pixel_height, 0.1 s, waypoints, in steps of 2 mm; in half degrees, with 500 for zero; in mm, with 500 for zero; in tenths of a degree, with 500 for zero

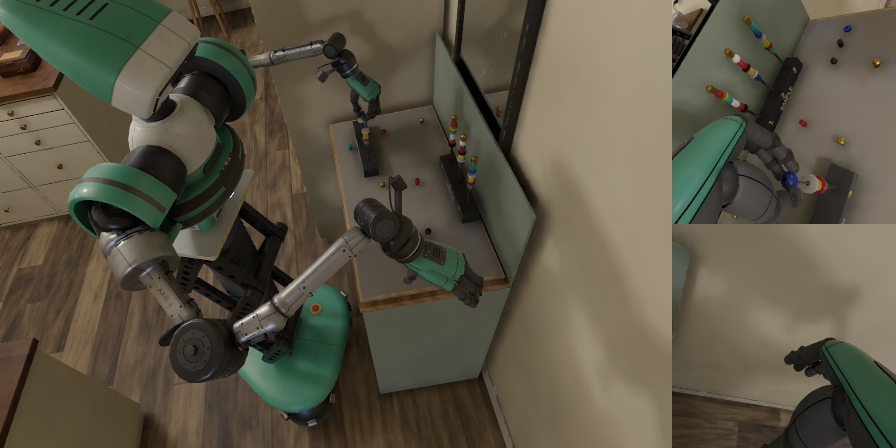R 91 707 391, 0 100 0, 97 0 -23, 96, tips 15 -12 123, 21 106 124, 4 106 125, -13 107 122, -28 104 102. L -34 827 1047, -11 99 6, -85 -12 51, 11, tips 15 -31 124, 24 -56 125, 6 -58 125, -10 -43 56, -22 -42 51. Base. Camera 1865, -11 78 61, 99 14 0

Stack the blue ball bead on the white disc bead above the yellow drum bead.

R440282579 L364121509500500500489t500490498i499505498m500504498r499500500l500500500 B500500500
